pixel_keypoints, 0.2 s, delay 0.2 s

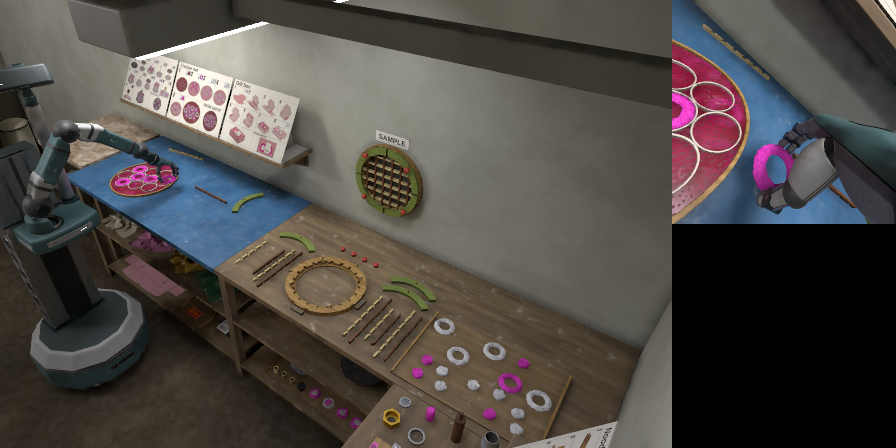R -883 -244 2559, 1 81 59, 66 -44 61, 66, tips 15 6 124, 24 86 125, 7 87 125. Base. Camera 1393, -1 -81 -59

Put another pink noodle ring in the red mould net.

R328388532328422533338414530t501511500i500493500m500496500 B500500500
